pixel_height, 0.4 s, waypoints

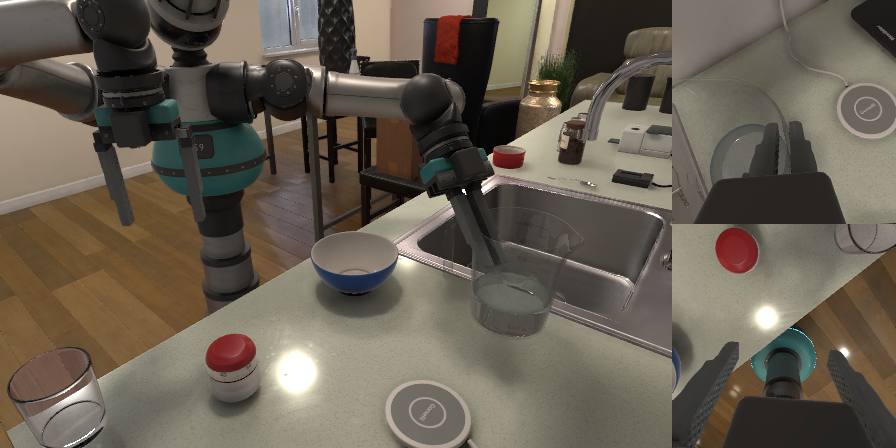R -231 224 497, 0 100 0, -100 0 -6, 80. L 184 285 461, 29 75 -60, -93 7 -36, 9. Camera 437, -2 45 89, 100 4 0

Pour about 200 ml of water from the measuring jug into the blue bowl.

R161212213 L489249159501509499492
